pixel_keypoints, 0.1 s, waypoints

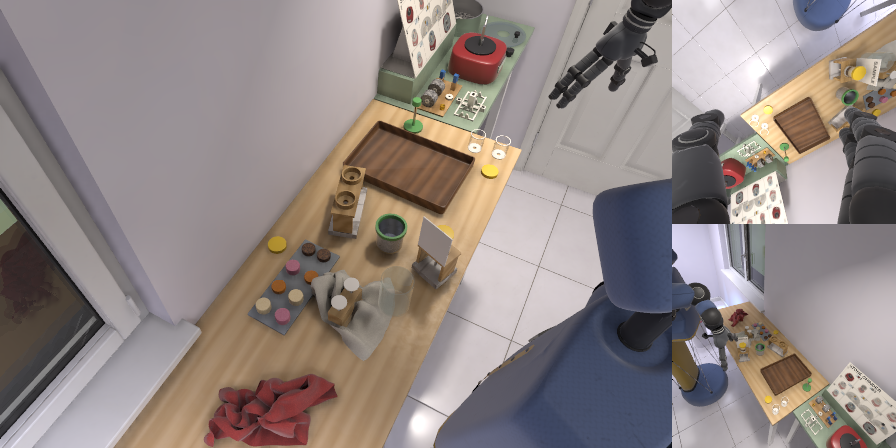R 603 -320 1230, -16 57 81, -90 25 -36, 152, tips 0 -92 177, 15 90 178, -15 90 178. Base. Camera 1294, 0 -61 -79

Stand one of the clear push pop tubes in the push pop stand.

R789239517784292515733311517i500500500 B500501500
